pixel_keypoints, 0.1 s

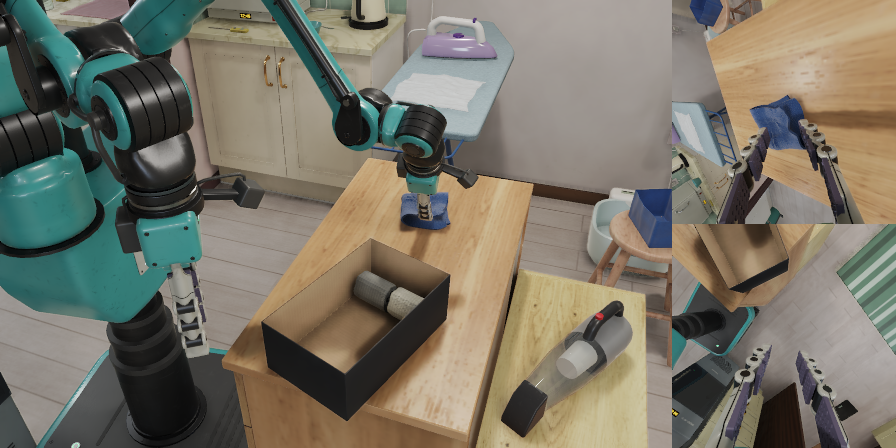R -153 108 656, 4 82 57, 22 55 -80, 39. L 180 -45 1178, 18 39 90, -22 91 -35, 45. Camera 715, -4 -82 -57

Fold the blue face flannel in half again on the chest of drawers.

R338514500358620500360676500 L597379516593469488597427510
